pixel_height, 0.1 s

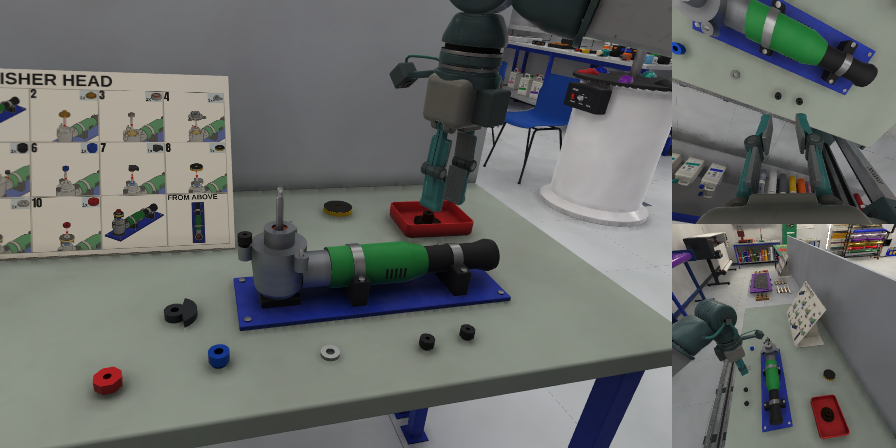R 141 199 511, -1 100 0, 77 1 64, 30. Base. Camera 403, 3 44 90, 100 -7 0

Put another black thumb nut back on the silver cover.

R478233156500454499499 B500500500
